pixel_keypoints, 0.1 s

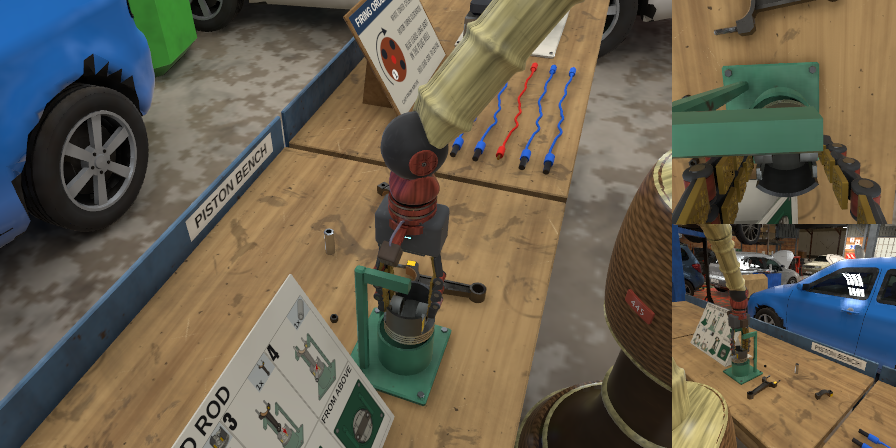R 112 115 882, 6 76 65, 92 22 -34, 60. Base. Camera 814, -5 -76 -65

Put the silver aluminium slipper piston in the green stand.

R571528507547604505591623509 B500500500
